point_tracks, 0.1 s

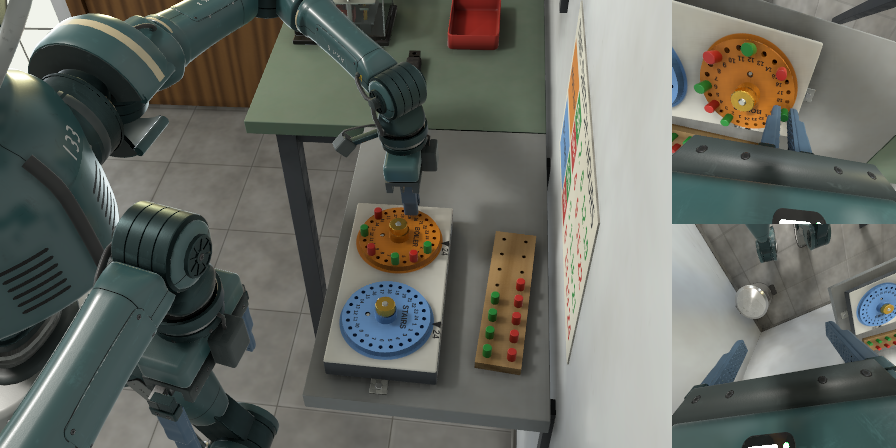R -116 161 749, 9 69 72, 36 -70 62, 110. L 114 -32 1161, 16 69 71, 17 -72 67, 11. Base. Camera 885, -9 -69 -72
0: (187.6, 313.2, 0.663)
1: (184.1, 446.1, 0.709)
2: (244.8, 335.1, 0.789)
10: (403.2, 141.0, 1.076)
11: (411.8, 194.6, 1.171)
12: (409.6, 209.1, 1.150)
base: (0.000, 0.000, 0.000)

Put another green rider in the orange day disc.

0: (187.3, 313.2, 0.663)
1: (183.8, 446.2, 0.708)
2: (244.5, 335.2, 0.789)
10: (403.4, 143.9, 1.080)
11: (411.8, 198.1, 1.174)
12: (409.9, 210.7, 1.156)
